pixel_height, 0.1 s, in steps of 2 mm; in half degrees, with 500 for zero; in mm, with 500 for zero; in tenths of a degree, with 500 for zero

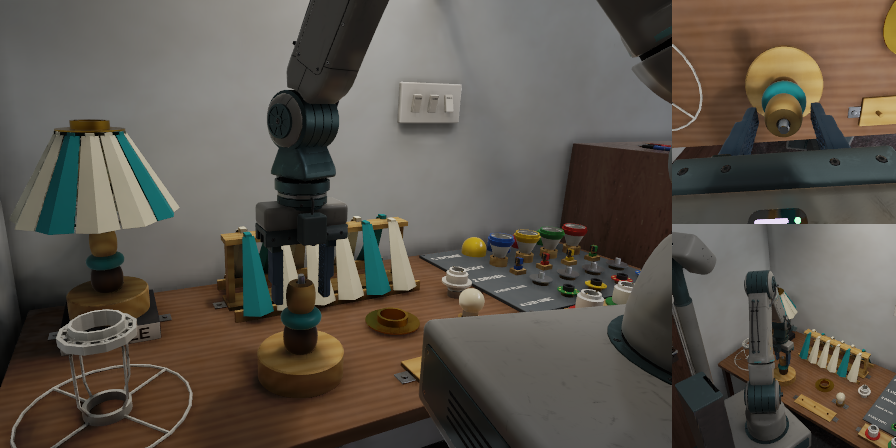R -41 251 579, 0 100 0, 90 0 43, 56. Base. Camera 1157, 1 26 96, 100 -2 0

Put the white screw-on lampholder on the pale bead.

R301273465500500500505 B500500500
